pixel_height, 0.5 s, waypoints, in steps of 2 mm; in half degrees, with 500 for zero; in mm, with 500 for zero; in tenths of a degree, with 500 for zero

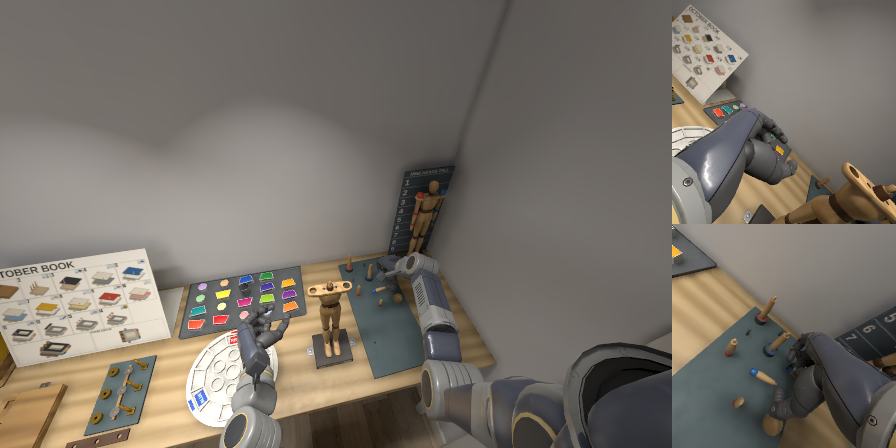R 168 767 527, -5 100 -1, -33 0 94, 28, tips 16 16 108, 17 75 108, 6 44 74, -10 41 66, -21 39 60. L -134 557 293, 44 34 83, 88 0 -47, 17, tips 15 -24 124, 15 -69 126, 6 -43 75, -10 -40 66, -22 -39 60. Base. Camera 1634, 0 69 73, 100 0 0

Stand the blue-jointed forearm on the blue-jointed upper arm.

R383279433500500500489t500506498i500490499m500500498r500500499l500500498 L277312539500500500501t500500500i500500500m500500500r500500500l500500500 B500500500
